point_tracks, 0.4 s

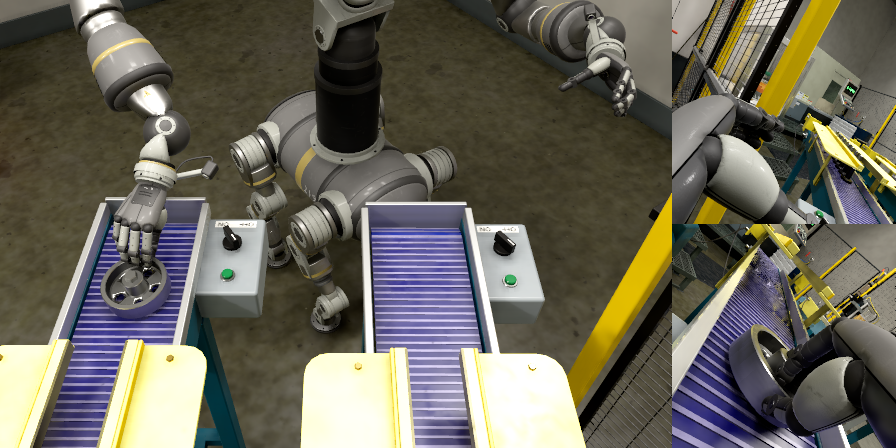R -295 54 953, -15 90 41, -12 40 -91, 3, tips 14 32 104, 17 47 105, 4 48 106, -10 54 100, -23 44 92. L 423 -217 1013, -75 60 -28, -58 -38 72, 81, tips 13 10 103, 18 -89 104, 3 -89 105, -11 -90 102, -24 -88 86. Camera 770, 0 -67 -74
0: (148.6, 186.4, 0.904)
1: (149.8, 253.9, 0.964)
2: (143.8, 260.5, 0.943)
3: (0.014, 0.032, 0.104)
4: (0.017, 0.047, 0.105)
5: (0.004, 0.048, 0.106)
6: (-0.010, 0.054, 0.100)
7: (-0.023, 0.044, 0.092)
10: (633.1, 54.9, 1.047)
11: (563.5, 85.8, 1.050)
12: (616.7, 99.6, 0.977)
13: (0.013, 0.010, 0.103)
14: (0.018, -0.089, 0.104)
15: (0.003, -0.089, 0.105)
16: (-0.011, -0.090, 0.102)
17: (-0.024, -0.088, 0.086)

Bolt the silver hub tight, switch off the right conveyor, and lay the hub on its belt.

0: (149.2, 188.7, 0.910)
1: (149.7, 256.5, 0.967)
2: (144.6, 262.2, 0.949)
3: (0.017, 0.061, 0.089)
4: (0.017, 0.029, 0.096)
5: (0.004, 0.035, 0.099)
6: (-0.010, 0.053, 0.101)
10: (633.2, 54.9, 1.048)
11: (563.6, 85.7, 1.050)
12: (616.8, 99.5, 0.977)
